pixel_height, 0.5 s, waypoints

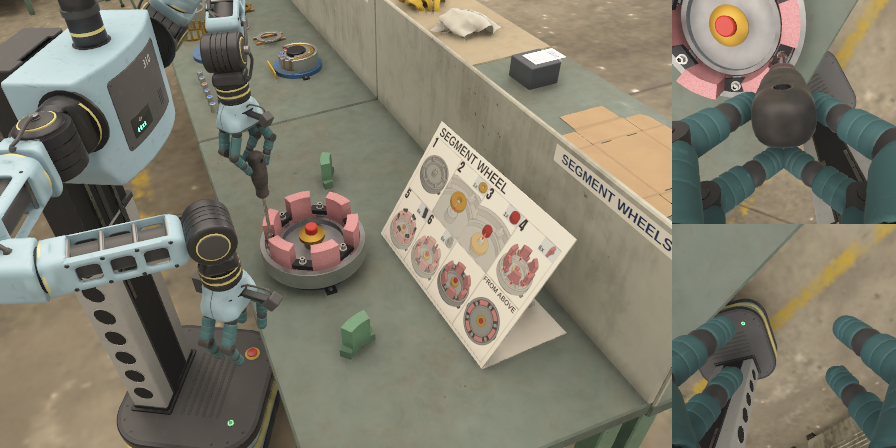R -201 715 570, 1 100 0, -39 0 -92, 58, tips 19 -37 131, 19 37 131, -19 36 131, -19 -36 131. L -212 629 929, 4 100 -5, -67 -1 -74, 25, tips 19 20 131, 19 -21 131, -19 -5 126, -19 5 126. Base. Camera 919, -5 65 76, 100 7 0

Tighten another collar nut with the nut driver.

R239335204500500500499t500500500i500500500m500500500r500499500 L256159288500591500485t500475489i503538479m500518489r500481488 B500500500
